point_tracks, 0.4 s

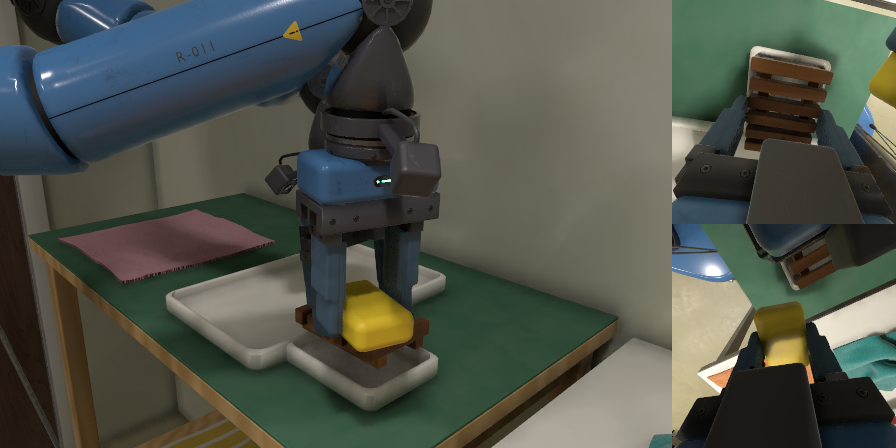R 22 64 454, -2 94 33, 91 -13 40, 49. L 25 85 581, 10 97 20, -74 21 -64, 81. Base. Camera 322, 0 -95 -30
0: (368.3, 154.3, 0.414)
1: (322.8, 312.9, 0.440)
2: (401.0, 296.6, 0.468)
10: (348.0, 189.5, 0.557)
11: (321.4, 323.3, 0.549)
12: (393.8, 292.9, 0.613)
base: (0.000, 0.000, 0.000)

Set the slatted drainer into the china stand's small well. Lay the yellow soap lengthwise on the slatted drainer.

0: (368.6, 154.2, 0.414)
1: (330.9, 311.3, 0.442)
2: (394.2, 298.1, 0.465)
10: (349.6, 195.1, 0.561)
11: (327.1, 325.7, 0.556)
12: (390.1, 300.0, 0.612)
